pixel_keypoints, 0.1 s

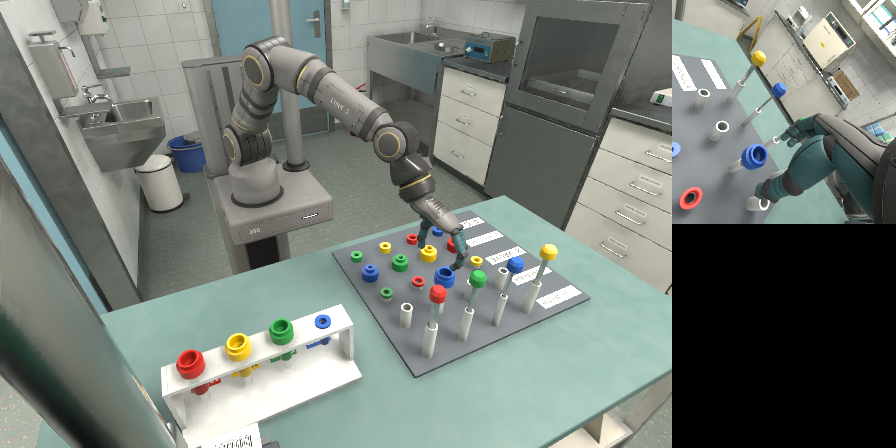R 189 53 663, 4 82 57, 66 41 -63, 63, tips 13 1 104, 18 77 105, 3 77 105. Base. Camera 595, -3 -82 -58

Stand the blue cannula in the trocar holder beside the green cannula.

R620476517590541518631575516t500500500i500500500m500500500 B500500500
